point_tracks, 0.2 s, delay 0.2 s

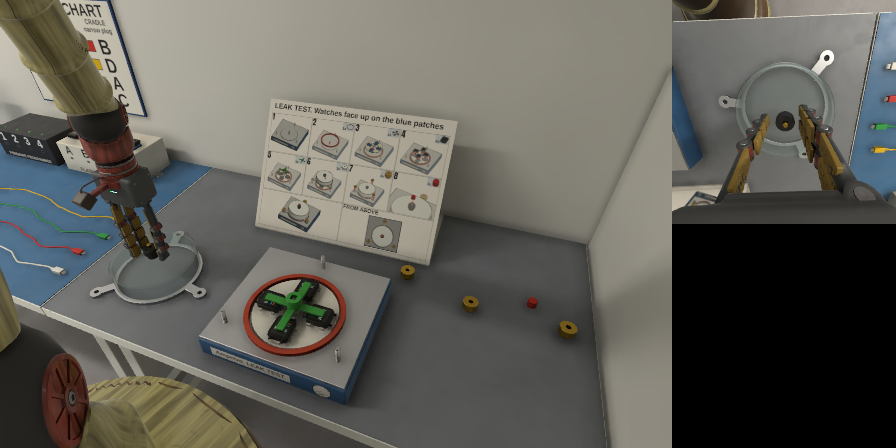R -376 47 831, 2 79 61, -93 -21 31, 48. Base. Camera 1393, -3 -79 -61
0: (129.6, 197.1, 0.758)
1: (162.5, 250.2, 0.821)
2: (135.9, 242.5, 0.842)
base: (0.000, 0.000, 0.000)

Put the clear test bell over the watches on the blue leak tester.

0: (129.0, 197.2, 0.758)
1: (154.3, 247.8, 0.827)
2: (143.3, 244.6, 0.836)
